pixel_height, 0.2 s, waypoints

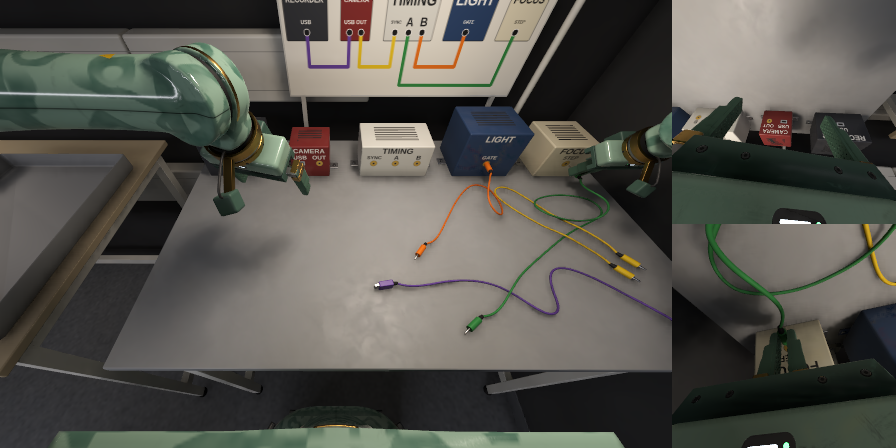R 595 406 481, 1 86 51, -100 1 0, 10. L -112 305 333, 10 90 41, -97 -1 26, 110. Base. Head 0 52. Camera 462, 0 79 61, 100 0 0

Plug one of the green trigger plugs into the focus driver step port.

R574167055502499500490 L272181157499500500500 B500500500 E499500
